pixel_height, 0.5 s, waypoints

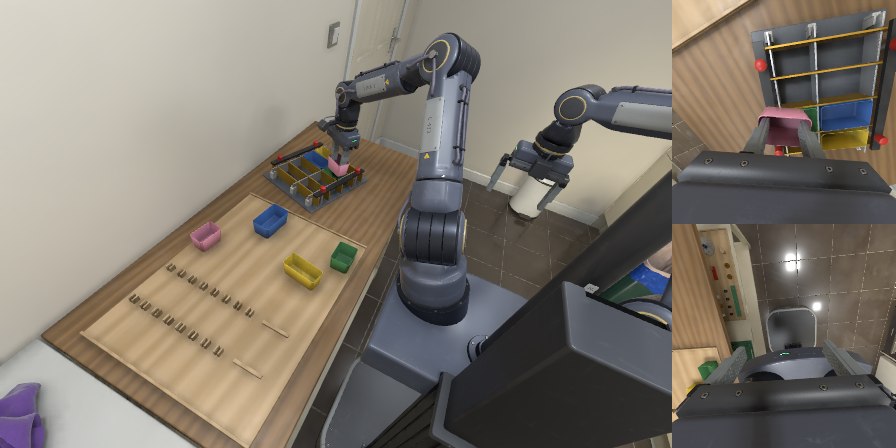R 498 411 581, 0 100 0, 90 0 -43, 110. L 94 571 874, 0 100 0, -55 0 84, 41. Base. Camera 695, 10 70 71, 99 -15 0

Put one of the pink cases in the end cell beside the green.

R515194283500500500500 L348148122500473499502 B500500500
